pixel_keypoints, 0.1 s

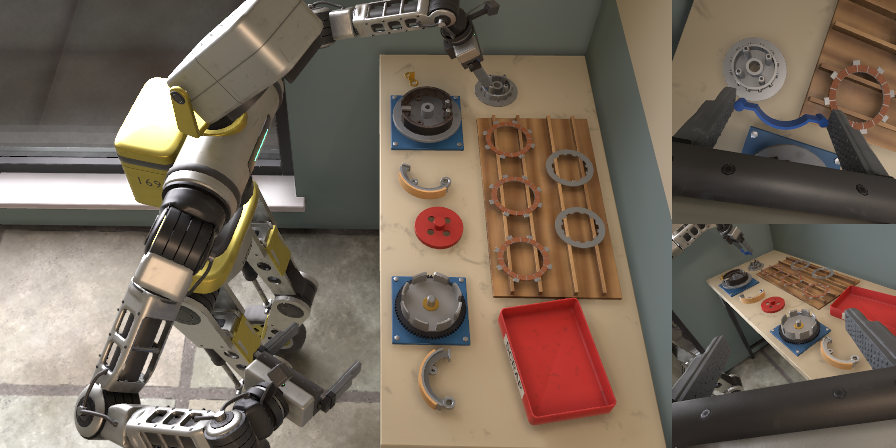R -21 195 1230, 59 -48 65, 80 44 -40, 110. L 333 -358 1815, 52 43 74, 10 82 -56, 88. Base. Camera 1435, -2 -57 -82

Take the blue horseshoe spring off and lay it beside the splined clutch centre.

R436759500 L639220513670284512658239509 B500500500
